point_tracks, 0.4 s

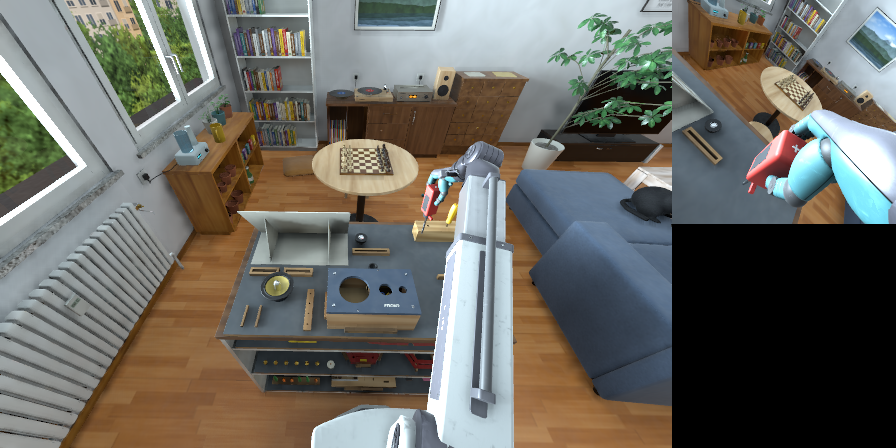R 334 -93 846, -5 74 67, -16 -67 73, 36, tips 15 19 122, 23 70 123, 7 71 123, -8 29 64, -17 31 56. Base. Camera 879, 0 -73 -69
0: (444.8, 164.1, 0.766)
1: (436.3, 200.7, 0.826)
2: (428.9, 191.0, 0.867)
3: (0.015, 0.019, 0.122)
4: (0.023, 0.070, 0.123)
5: (0.007, 0.071, 0.123)
6: (-0.008, 0.029, 0.064)
7: (-0.017, 0.031, 0.056)
base: (0.000, 0.000, 0.000)

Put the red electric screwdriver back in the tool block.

0: (450.2, 160.5, 0.837)
1: (440.0, 192.8, 0.904)
2: (436.2, 186.4, 0.934)
3: (0.019, 0.048, 0.113)
4: (0.022, 0.056, 0.120)
5: (0.006, 0.055, 0.117)
6: (-0.008, 0.029, 0.063)
7: (-0.016, 0.031, 0.058)
